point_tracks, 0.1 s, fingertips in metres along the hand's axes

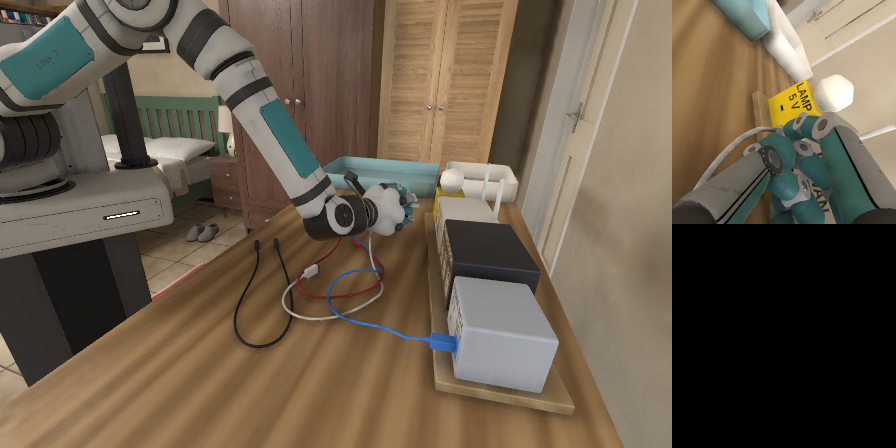R 165 -41 736, 70 -13 70, 70 25 -66, 23, tips 0 32 90, 10 -1 143, -3 -11 124, 8 -14 107, -8 0 143. Base. Camera 1162, 1 -92 -40
0: (375.0, 210.2, 0.653)
1: (399.9, 202.7, 0.751)
2: (416.1, 206.8, 0.722)
3 thumb: (0.000, 0.032, 0.090)
4 index: (0.010, -0.001, 0.143)
5 middle: (-0.003, -0.011, 0.124)
6 ring: (0.008, -0.014, 0.107)
7 little: (-0.008, 0.000, 0.143)
base: (0.000, 0.000, 0.000)

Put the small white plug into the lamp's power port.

0: (376.3, 211.6, 0.665)
1: (403.2, 202.9, 0.759)
2: (420.8, 210.9, 0.725)
3 thumb: (0.000, 0.028, 0.100)
4 index: (-0.007, 0.000, 0.132)
5 middle: (-0.012, -0.016, 0.109)
6 ring: (0.013, -0.017, 0.093)
7 little: (0.009, 0.000, 0.131)
